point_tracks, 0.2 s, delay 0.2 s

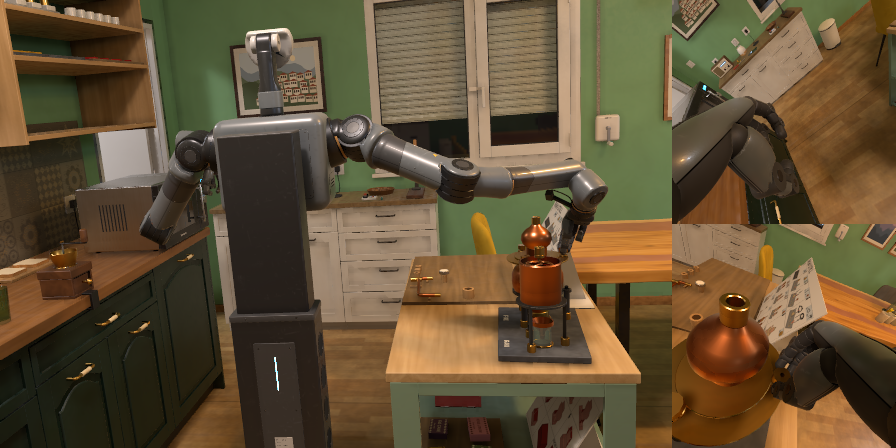R 631 66 1735, -17 94 30, 40 -21 89, 16, tips 16 31 123, 25 64 124, 6 63 124, -13 40 63. L -431 -103 2198, 8 98 19, -22 21 -95, 17, tips 17 -23 108, 26 -69 109, 6 -44 75, -13 -40 67. Base. Camera 1464, -8 -98 -20
0: (575.2, 205.8, 1.699)
1: (562.3, 248.4, 1.719)
2: (563.3, 245.2, 1.751)
3: (0.016, 0.031, 0.123)
4: (0.025, 0.064, 0.124)
5: (0.006, 0.063, 0.124)
6: (-0.013, 0.040, 0.063)
10: (208.1, 159.5, 2.175)
11: (210.0, 194.5, 2.180)
12: (214.2, 192.8, 2.216)
13: (0.017, -0.023, 0.108)
14: (0.026, -0.069, 0.109)
15: (0.006, -0.044, 0.075)
16: (-0.013, -0.040, 0.067)
base: (0.000, 0.000, 0.000)

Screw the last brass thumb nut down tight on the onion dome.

0: (575.6, 210.3, 1.671)
1: (559.3, 247.6, 1.731)
2: (565.3, 246.3, 1.740)
3: (0.019, 0.042, 0.120)
4: (0.025, 0.058, 0.122)
5: (0.006, 0.058, 0.123)
6: (-0.013, 0.040, 0.059)
10: (207.8, 159.7, 2.175)
11: (209.7, 194.6, 2.181)
12: (214.0, 192.9, 2.216)
16: (-0.013, -0.040, 0.066)
